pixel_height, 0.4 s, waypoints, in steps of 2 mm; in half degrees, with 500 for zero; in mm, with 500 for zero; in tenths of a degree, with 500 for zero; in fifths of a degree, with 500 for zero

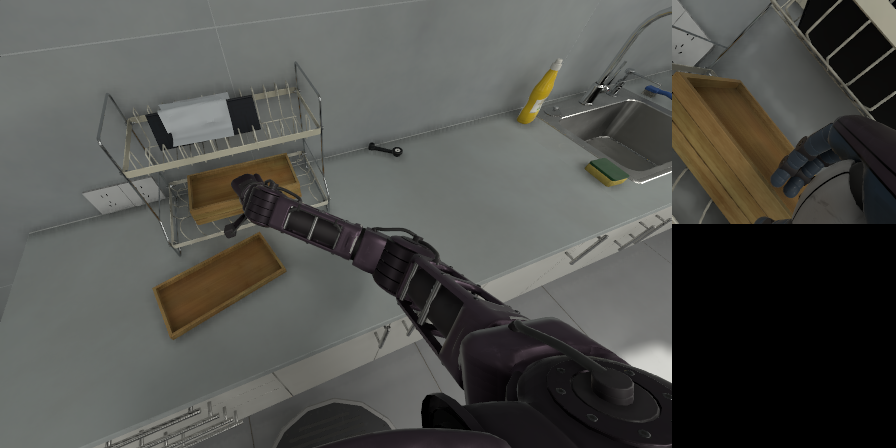R -213 510 466, -14 92 36, -55 -38 75, 24, tips 13 21 104, 17 57 105, 4 58 105, -10 58 102, -23 60 92. Base. Head -16 52. Camera 1438, 0 79 61, 100 0 0

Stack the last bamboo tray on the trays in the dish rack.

R246239457497493499501t500500500i500500500m499500500l500499500 B500500500
